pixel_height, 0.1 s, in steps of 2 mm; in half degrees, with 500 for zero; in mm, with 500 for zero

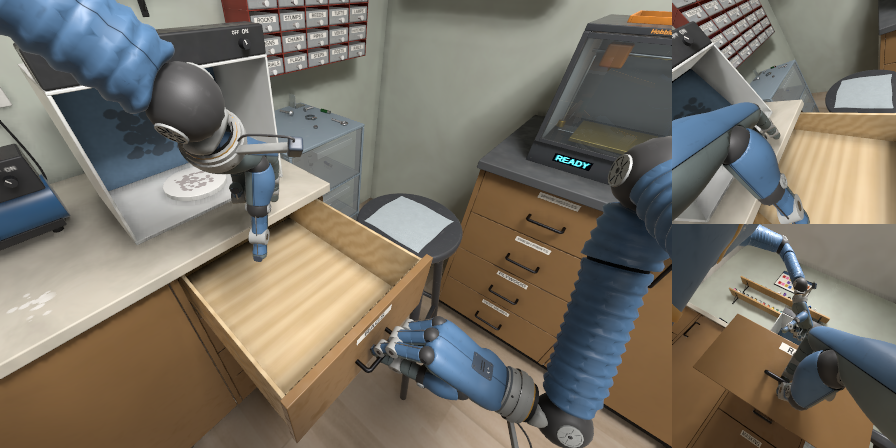R 102 607 299, -73 54 41, -47 -84 27, 0, tips 27 70 196, 30 90 199, 11 72 101, -19 69 90. L -144 383 478, 0 100 0, 2 0 -100, 110, tips 27 18 196, 27 -166 197, 11 -70 120, -18 -65 107. Camera 1325, 0 64 77, 100 0 0

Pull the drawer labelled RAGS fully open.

R387357358500500500500t502519493i504476490m500499500r500500500 L266217471500500500499t500500500i500500500m500500500r500500500
